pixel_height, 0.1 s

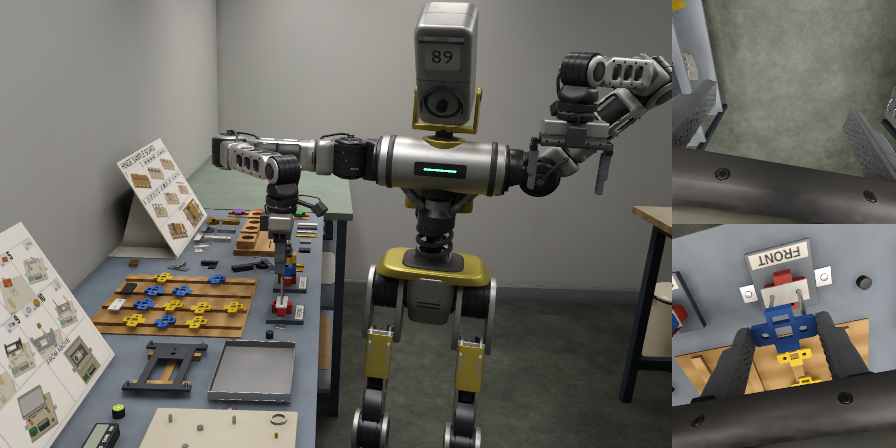R -102 473 1236, -1 100 0, 1 0 -100, 54. L 438 243 1100, 0 100 0, 98 0 -21, 110. Base. Camera 595, 1 29 96, 100 -4 0

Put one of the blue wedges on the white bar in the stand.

R282265118500500499490 L564184351
